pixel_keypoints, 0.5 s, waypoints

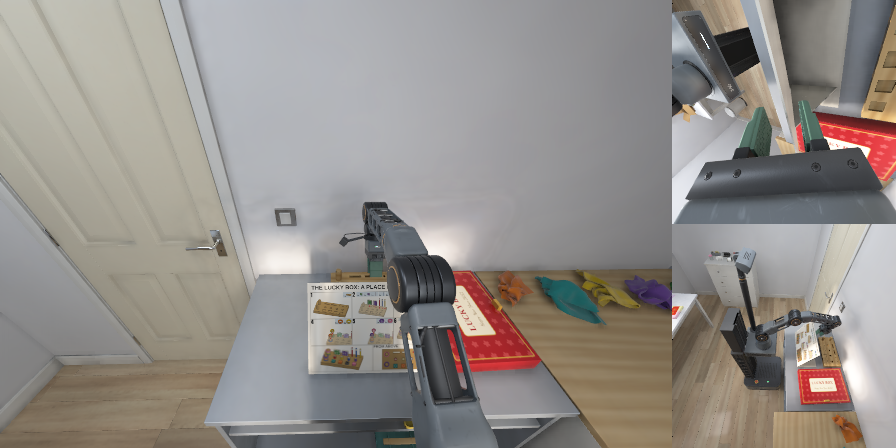R 125 152 721, 1 100 5, 1 -5 100, 36. Base. Camera 807, 0 -85 -53

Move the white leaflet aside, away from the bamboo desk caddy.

R536518502539577500535570500 B500500500
